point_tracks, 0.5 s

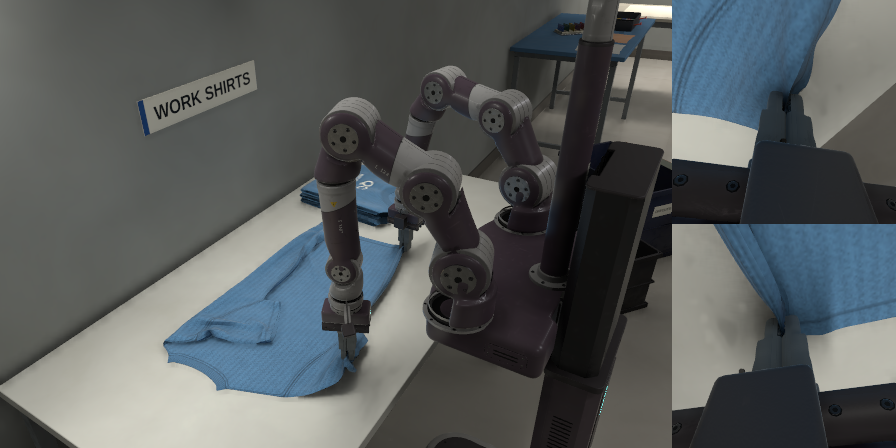R 200 61 1623, 3 86 51, -83 -26 49, 4. L 26 269 1188, 4 87 50, 99 4 -15, 5. Base. Camera 904, -4 -86 -50
0: (405.8, 207.8, 1.562)
1: (408.1, 245.4, 1.617)
2: (400.6, 243.0, 1.629)
10: (345.2, 305.3, 1.129)
11: (352.9, 350.9, 1.186)
12: (341.3, 350.0, 1.190)
base: (0.000, 0.000, 0.000)

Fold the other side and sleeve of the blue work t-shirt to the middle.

0: (401.1, 202.2, 1.564)
1: (405.6, 240.5, 1.614)
2: (397.6, 238.4, 1.628)
10: (329.3, 279.9, 1.122)
11: (337.9, 327.5, 1.179)
12: (326.0, 325.6, 1.185)
